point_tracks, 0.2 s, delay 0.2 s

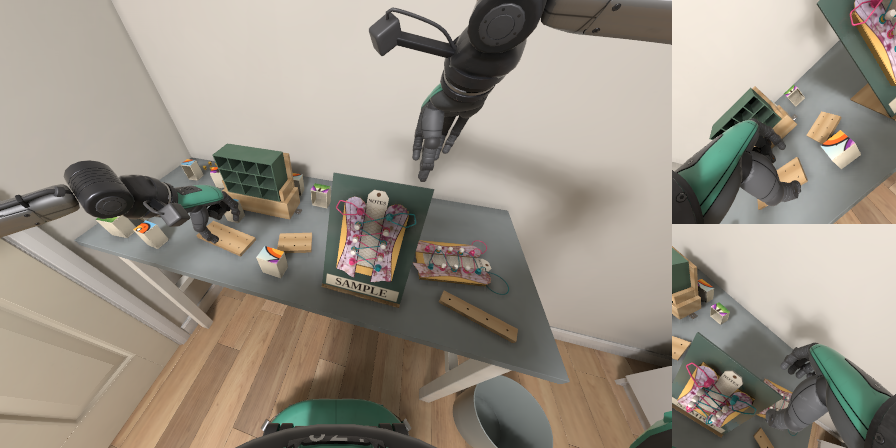R 150 -107 390, -1 76 64, 21 -63 75, 63, tips 15 8 124, 21 85 125, 4 86 125, -13 86 122, -27 88 109. L -251 6 506, 4 63 78, -43 71 -55, 33, tips 15 -13 124, 15 -80 125, 6 -43 75, -10 -40 67, -21 -39 60. Base. Head 0 41. Camera 537, 0 -69 -72
0: (443.4, 80.4, 0.313)
1: (422.9, 172.3, 0.359)
2: (419.3, 152.1, 0.421)
3: (0.015, 0.008, 0.124)
4: (0.021, 0.085, 0.125)
5: (0.004, 0.086, 0.125)
6: (-0.013, 0.086, 0.122)
7: (-0.027, 0.088, 0.109)
10: (196.3, 185.4, 0.413)
11: (215.3, 234.4, 0.491)
12: (232.0, 217.4, 0.521)
13: (0.015, -0.013, 0.124)
14: (0.015, -0.080, 0.125)
15: (0.006, -0.043, 0.075)
16: (-0.010, -0.040, 0.067)
17: (-0.021, -0.039, 0.060)
base: (0.000, 0.000, 0.000)
head: (0.000, 0.720)

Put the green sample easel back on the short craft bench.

0: (531.1, 94.0, 0.271)
1: (492.1, 193.9, 0.328)
2: (477.6, 164.2, 0.385)
5: (0.004, 0.085, 0.125)
10: (196.3, 185.3, 0.412)
11: (215.3, 234.4, 0.491)
12: (232.0, 217.3, 0.521)
13: (0.015, -0.014, 0.124)
15: (0.006, -0.043, 0.074)
16: (-0.011, -0.040, 0.066)
17: (-0.022, -0.039, 0.060)
